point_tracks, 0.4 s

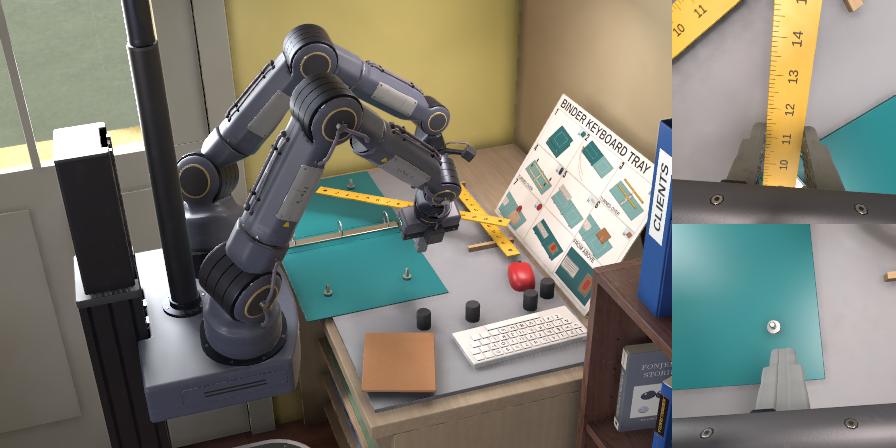R 169 42 1859, -7 54 84, 96 -18 20, 0. L 210 -37 2084, 6 86 51, -42 48 -77, 29. Base. Camera 1111, -6 -86 -51
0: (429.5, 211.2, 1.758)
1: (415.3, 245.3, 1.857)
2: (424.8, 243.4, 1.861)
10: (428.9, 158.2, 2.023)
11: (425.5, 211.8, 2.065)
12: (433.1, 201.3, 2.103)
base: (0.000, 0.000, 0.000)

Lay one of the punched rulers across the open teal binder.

10: (420.3, 156.5, 2.031)
11: (420.1, 209.5, 2.074)
12: (421.3, 199.9, 2.111)
